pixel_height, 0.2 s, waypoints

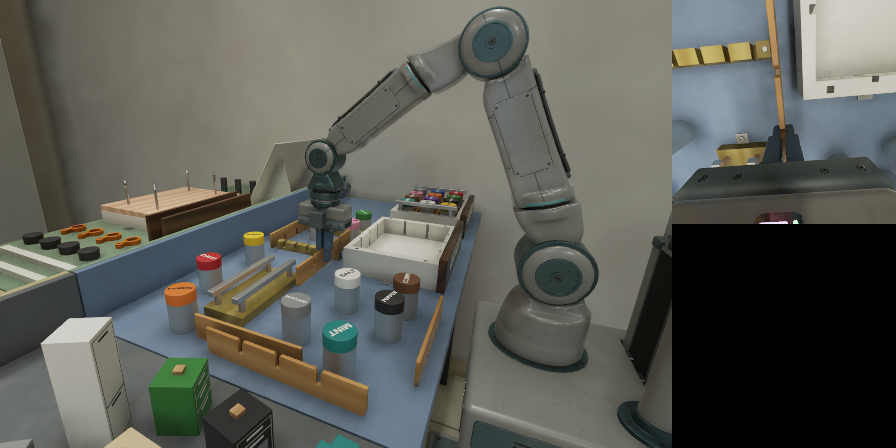R -22 308 741, -1 100 0, 91 1 -42, 5. Base. Camera 363, 0 30 95, 100 -2 0

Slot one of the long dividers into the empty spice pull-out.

R333235097500500500495 B500500500
